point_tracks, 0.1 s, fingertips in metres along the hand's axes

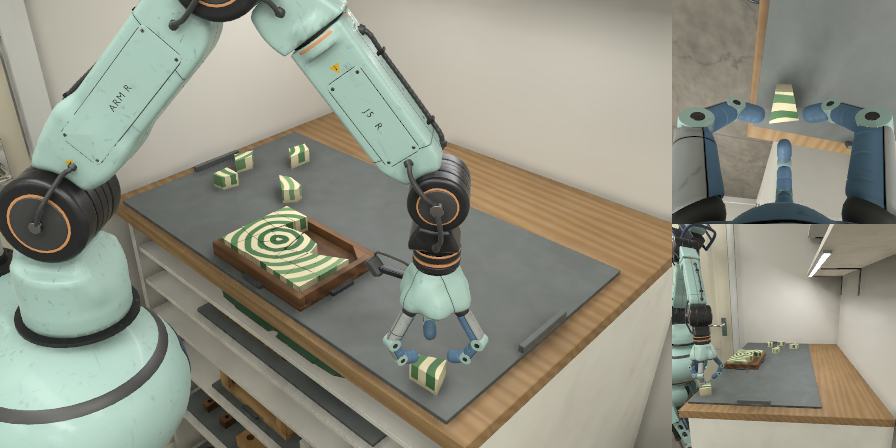R 132 177 950, 3 86 52, 88 -27 38, 46, tips 0 -31 132, 27 15 133, -26 16 132. Base. Camera 1592, -3 -85 -52
0: (434.3, 280.7, 0.888)
1: (410.7, 359.9, 0.937)
2: (450.4, 343.7, 0.962)
3 thumb: (0.000, -0.031, 0.132)
4 index: (0.027, 0.015, 0.133)
5 middle: (-0.026, 0.016, 0.132)
base: (0.000, 0.000, 0.000)

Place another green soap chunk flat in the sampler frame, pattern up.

0: (433.3, 292.2, 0.898)
1: (410.1, 369.9, 0.947)
2: (449.4, 353.6, 0.972)
3 thumb: (0.000, -0.032, 0.133)
4 index: (0.026, 0.015, 0.133)
